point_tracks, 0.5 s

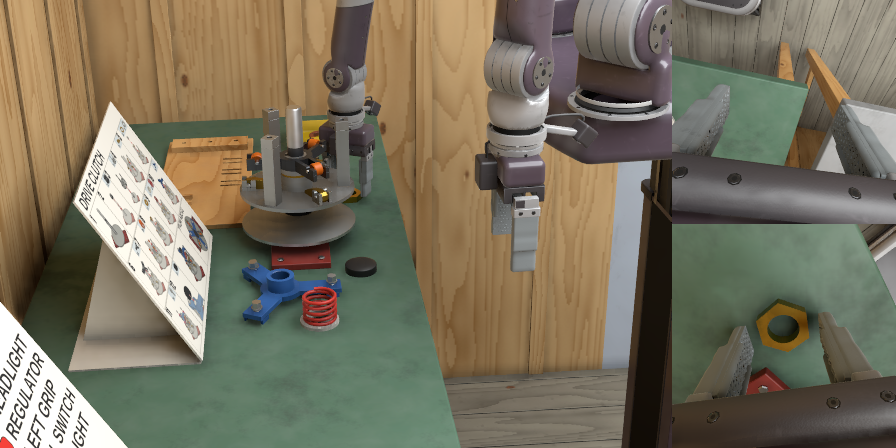R 23 -72 2127, 3 91 42, 91 14 -39, 61. L 217 22 1376, 3 91 42, 9 42 -91, 94. Base. Camera 856, -3 -91 -42
0: (345.4, 125.5, 2.077)
1: (327.9, 182.4, 2.143)
2: (367.0, 188.1, 2.111)
10: (514.8, 149.9, 1.326)
11: (522.8, 261.9, 1.325)
12: (501.2, 222.0, 1.428)
base: (0.000, 0.000, 0.000)

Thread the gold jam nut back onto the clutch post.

0: (345.6, 130.7, 2.081)
1: (328.3, 187.3, 2.147)
2: (367.3, 193.0, 2.115)
10: (514.8, 149.9, 1.326)
11: (522.9, 261.9, 1.325)
12: (501.3, 222.0, 1.428)
